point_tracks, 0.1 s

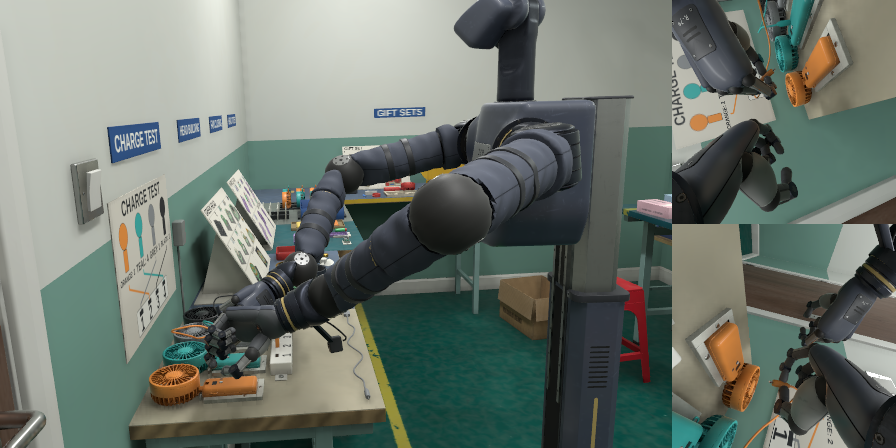R -229 215 1015, -87 49 1, 7 14 -99, 0, tips 17 36 105, 23 54 106, 7 46 63, -10 43 56, -22 42 51. L -195 235 868, -60 62 -50, 71 13 -69, 11, tips 18 -28 106, 18 -65 108, 7 -44 74, -10 -40 66, -21 -39 60. Base. Camera 521, -3 -98 -21
0: (268.1, 307.1, 1.014)
1: (212.7, 336.8, 1.025)
2: (211.1, 340.5, 1.005)
3: (0.017, 0.036, 0.105)
4: (0.023, 0.054, 0.106)
5: (0.007, 0.046, 0.063)
6: (-0.010, 0.043, 0.056)
7: (-0.022, 0.042, 0.051)
10: (262.9, 317.2, 0.927)
11: (218.0, 373.9, 0.857)
12: (207.2, 367.7, 0.878)
13: (0.018, -0.028, 0.106)
14: (0.018, -0.065, 0.108)
15: (0.007, -0.044, 0.074)
16: (-0.010, -0.040, 0.066)
17: (-0.021, -0.039, 0.060)
base: (0.000, 0.000, 0.000)

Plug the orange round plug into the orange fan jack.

0: (267.6, 311.8, 1.016)
1: (212.3, 341.3, 1.027)
2: (210.7, 345.2, 1.007)
3: (0.020, 0.043, 0.102)
4: (0.020, 0.048, 0.103)
6: (-0.010, 0.044, 0.056)
7: (-0.021, 0.042, 0.051)
10: (262.9, 317.0, 0.927)
11: (218.0, 373.8, 0.856)
12: (207.2, 367.6, 0.878)
13: (0.017, -0.028, 0.106)
15: (0.007, -0.044, 0.075)
17: (-0.021, -0.039, 0.059)
